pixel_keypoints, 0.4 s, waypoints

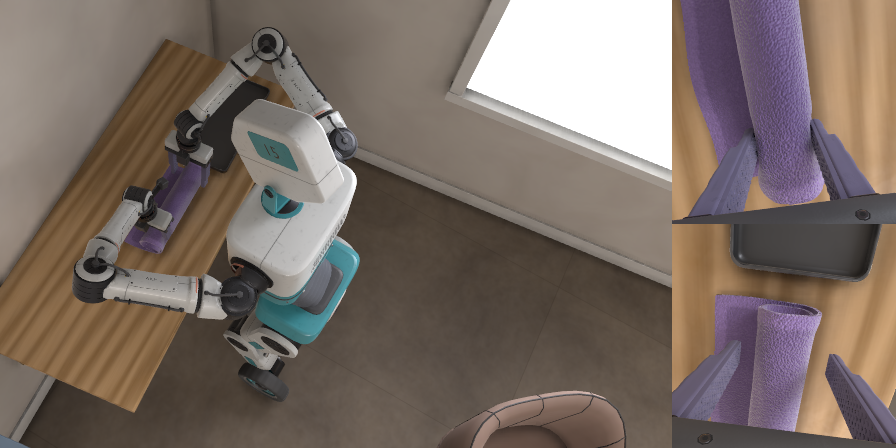R -441 -146 1973, -19 46 87, 91 42 -3, 89. L -520 20 1915, -6 32 94, 92 39 -7, 53. Base. Camera 1863, 12 -40 -91

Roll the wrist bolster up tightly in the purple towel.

R370411508341417494372447514 L299480507330512495314505506 B500500500
